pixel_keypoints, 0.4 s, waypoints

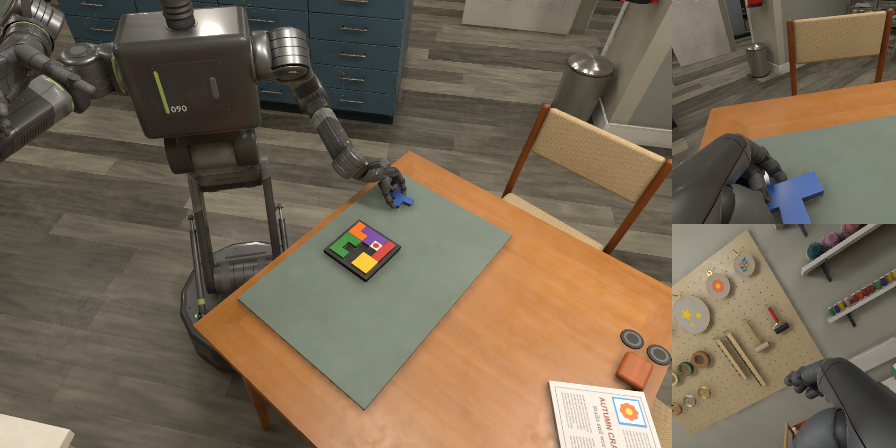R -393 -167 627, 76 62 -19, -56 48 -68, 96, tips 15 -12 123, 21 106 124, 4 106 125, -13 107 122, -28 104 102. L 187 -78 1393, 43 79 44, -56 62 -55, 31, tips 15 -15 125, 15 -78 126, 6 -44 75, -10 -40 66, -22 -39 59. Base. Camera 1751, 0 -67 -74

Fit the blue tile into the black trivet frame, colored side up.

R157241500250296500166335500 L546410500558465503564455497t501487498i501513498m500500496r500500496l501500497 B500500500
